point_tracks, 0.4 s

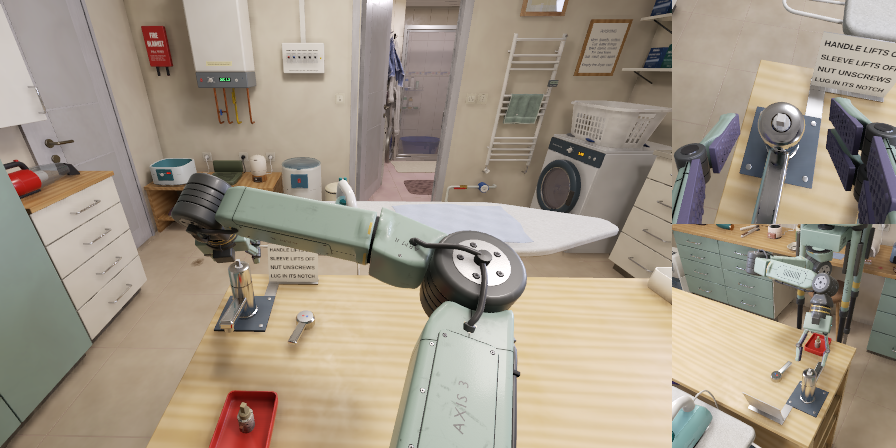R -216 64 667, -12 37 92, 98 -8 16, 70. Camera 547, 0 -89 -45
0: (223.0, 233.7, 0.556)
1: (213.0, 254.8, 0.660)
2: (256.3, 250.9, 0.674)

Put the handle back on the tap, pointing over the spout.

0: (253.7, 246.6, 0.554)
1: (241.0, 266.3, 0.658)
2: (281.9, 262.7, 0.669)
